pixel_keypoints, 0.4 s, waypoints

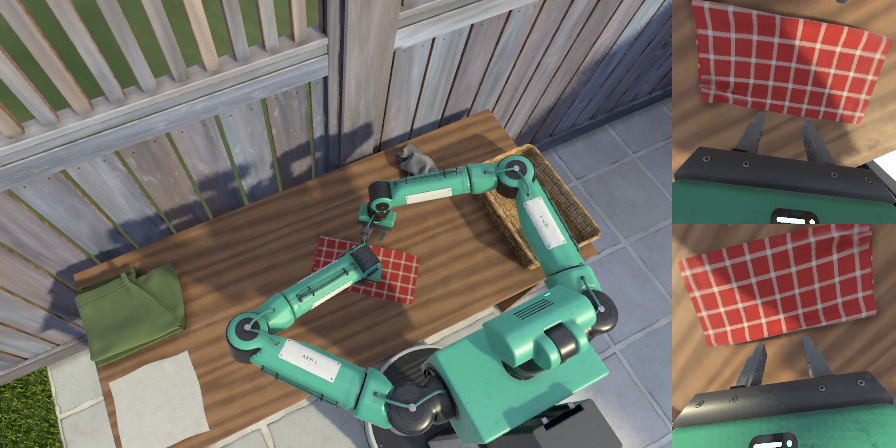R 122 34 1549, -5 56 83, -97 -23 10, 48. L 81 166 1483, 2 32 95, 97 22 -10, 50. Base. Camera 2326, 1 -43 -90

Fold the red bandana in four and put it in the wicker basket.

R535513554541544551522536551 L526579564535594559515586559 B500500500
